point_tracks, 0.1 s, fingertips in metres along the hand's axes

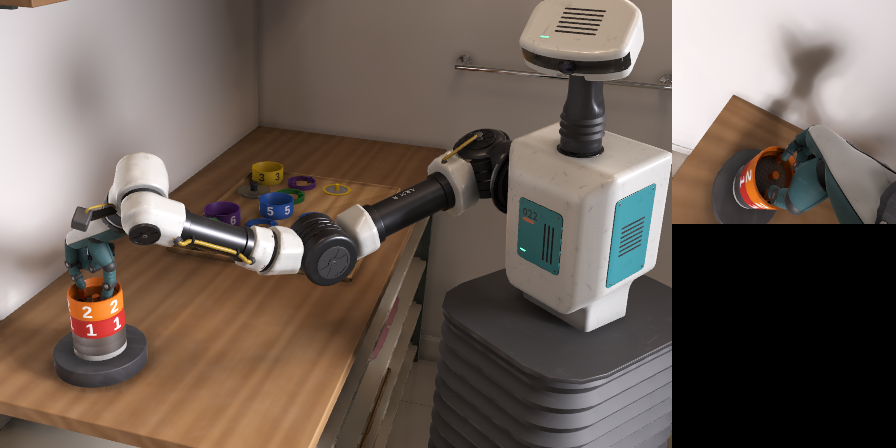R -390 100 1180, -4 92 40, -87 -23 43, 24, tips 15 19 124, 15 73 125, 6 43 74, -10 40 66, -22 39 60. Base. Camera 1543, 4 -91 -42
0: (85.4, 216.6, 1.132)
1: (102.5, 289.0, 1.170)
2: (82.2, 281.6, 1.189)
3 thumb: (0.015, 0.019, 0.124)
4 index: (0.015, 0.073, 0.125)
5 middle: (0.006, 0.043, 0.074)
6 ring: (-0.010, 0.040, 0.066)
7 little: (-0.022, 0.039, 0.060)
base: (0.000, 0.000, 0.000)

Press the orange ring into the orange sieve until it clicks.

0: (86.5, 231.2, 1.141)
1: (105.7, 301.9, 1.181)
2: (86.1, 295.2, 1.200)
3 thumb: (0.015, 0.020, 0.124)
6 ring: (-0.010, 0.040, 0.064)
7 little: (-0.021, 0.039, 0.059)
